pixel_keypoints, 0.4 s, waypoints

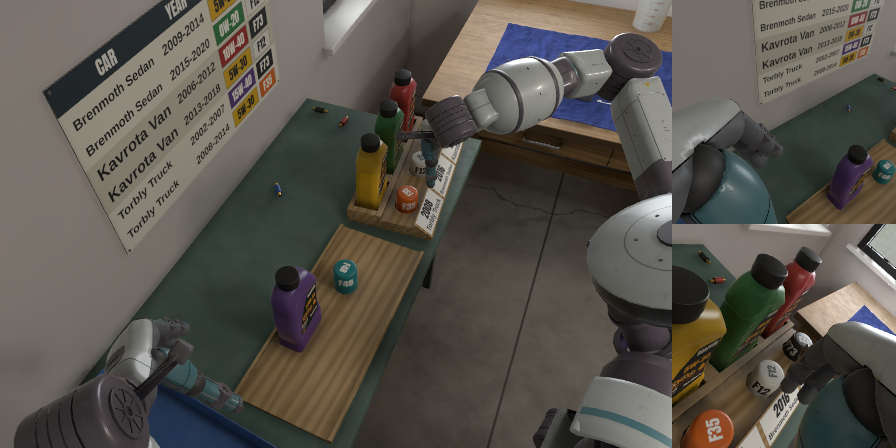R 230 -145 1364, 5 66 75, 7 -75 66, 89, tips 22 3 153, 30 112 155, 6 112 155. L -177 186 733, 47 34 81, 65 49 -58, 119, tips 21 14 152, 30 -130 154, 6 -130 154. Camera 1132, -4 -66 -75

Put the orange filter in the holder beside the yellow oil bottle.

R598349496595431495594386496t500500500i500500500m500500500 L296688500
